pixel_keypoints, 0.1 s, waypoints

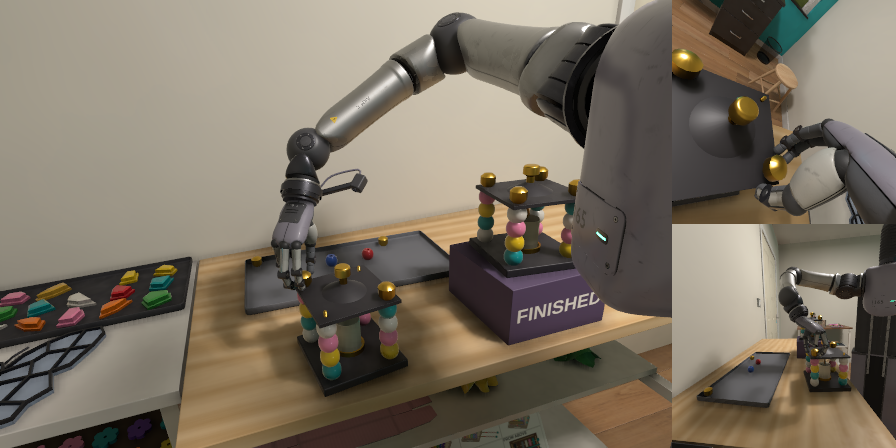R -50 81 603, 10 92 38, -36 38 -85, 35, tips 13 15 104, 20 62 105, 5 62 105, -8 34 51. Base. Camera 1239, -9 -93 -36

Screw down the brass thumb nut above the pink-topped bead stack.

R457466500463564503471589491t500499500i500500500m500500500r500499504 B500500500
